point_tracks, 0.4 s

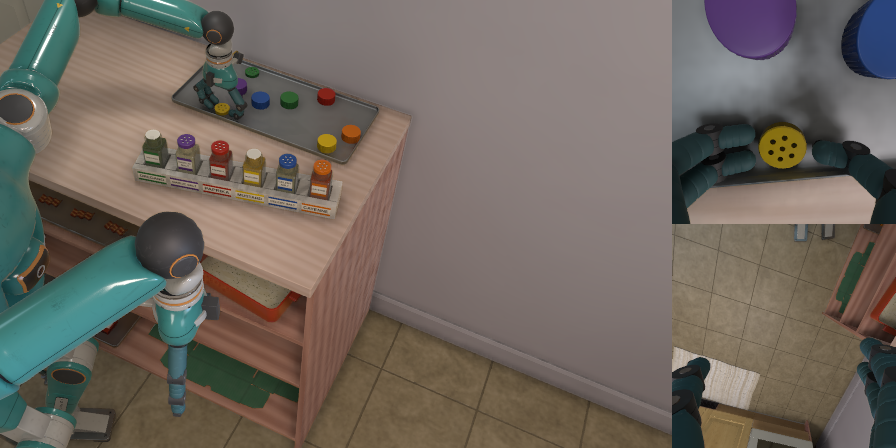R -197 174 882, -8 65 76, 5 -76 65, 126, tips 0 -75 146, 12 74 147, -12 74 147. L -279 -277 1611, -8 64 76, 83 46 -30, 43, tips 0 31 129, 12 -30 130, -12 -30 130. Base. Camera 1947, 8 -65 -76
0: (179.5, 303.0, 0.791)
1: (177.0, 403.3, 0.834)
2: (198.7, 306.8, 0.930)
3: (0.000, -0.075, 0.146)
4: (0.012, 0.074, 0.147)
5: (-0.012, 0.074, 0.147)
10: (219.1, 70.0, 1.520)
11: (231.7, 115.4, 1.602)
12: (211.6, 104.9, 1.621)
13: (0.000, 0.031, 0.129)
14: (0.012, -0.030, 0.130)
15: (-0.012, -0.030, 0.130)
base: (0.000, 0.000, 0.000)

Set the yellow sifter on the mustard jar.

0: (179.8, 303.0, 0.791)
1: (177.2, 403.2, 0.835)
2: (198.9, 306.8, 0.930)
10: (219.2, 70.5, 1.521)
11: (229.7, 114.8, 1.605)
12: (213.8, 106.4, 1.620)
13: (0.000, 0.025, 0.129)
14: (0.012, -0.022, 0.130)
15: (-0.012, -0.022, 0.130)
